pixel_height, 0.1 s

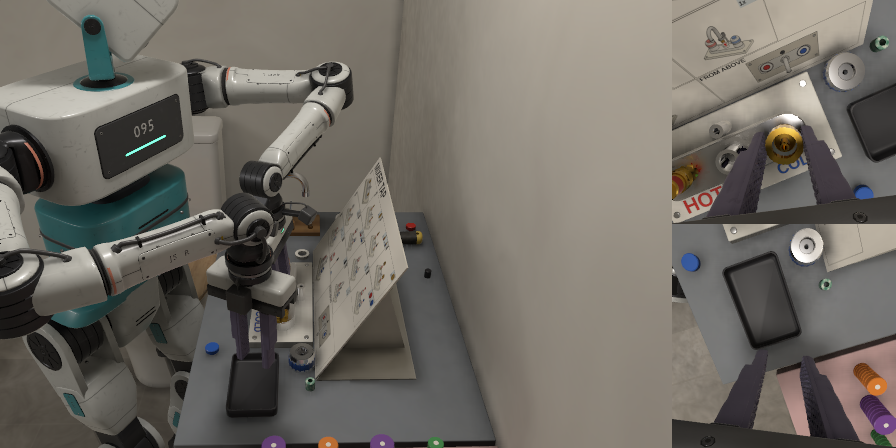R -111 691 693, 0 100 0, 92 0 -40, 36. L -87 748 919, 13 99 -3, -22 0 -97, 38. Base. Camera 840, 2 53 85, 100 -3 0

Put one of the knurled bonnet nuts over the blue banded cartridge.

R255353149 L281296083500500500492 B500500500
